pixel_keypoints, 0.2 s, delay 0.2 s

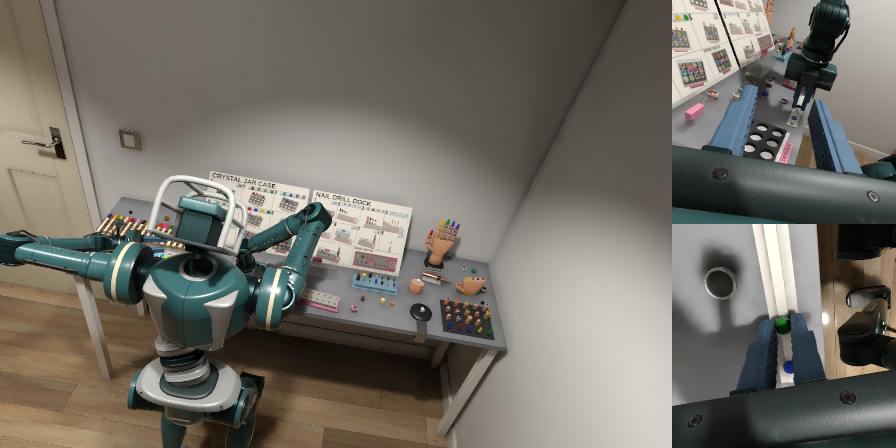R -331 250 1749, -3 77 63, -1 63 -77, 13. L -624 74 1642, 98 2 22, 16 63 -76, 44. Base. Camera 1369, 16 -76 -63

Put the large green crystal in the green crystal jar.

R429554496430585494431590500 L290529500 B500500500
